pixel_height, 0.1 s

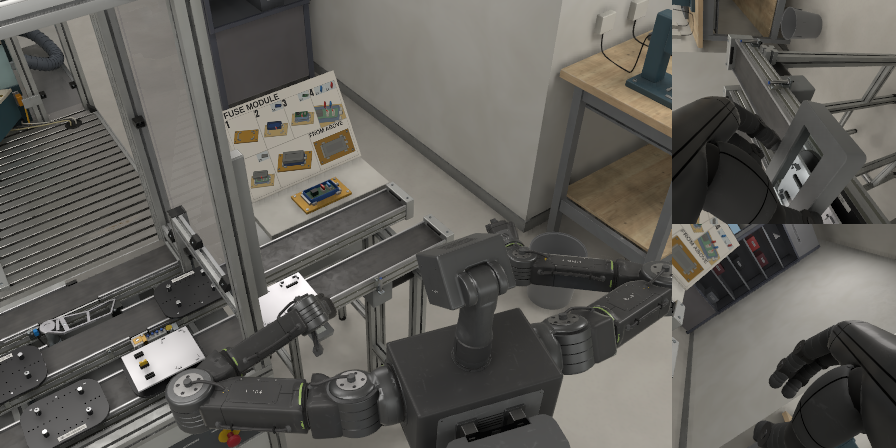R 336 1230 1290, 11 78 62, -26 -58 77, 26, tips 13 20 104, 20 58 105, 5 59 105, -8 34 55, -18 33 50. L -128 1277 1084, -49 78 39, -76 -16 -63, 33, tips 14 -9 105, 13 -72 106, 6 -37 53, -8 -36 47, -19 -35 43. Base. Camera 1420, -4 67 74, 100 6 0

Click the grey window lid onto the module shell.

R495238190t500500500m500500500r500500500l500500499 L311319143500500500485t501481498i501519498m500500500r500501500l500500500 B538450525
